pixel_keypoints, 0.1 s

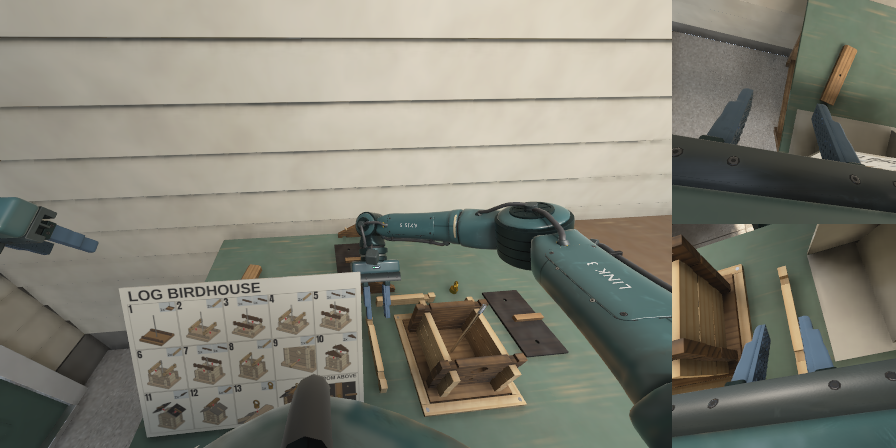R 99 209 528, 5 99 -13, -100 5 -4, 32. L -457 37 377, -3 41 91, 100 -4 6, 63. Base. Head -5 38. Camera 590, 0 -79 -62

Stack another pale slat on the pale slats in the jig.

R533565505547640507526642504 L132485501 B500500500
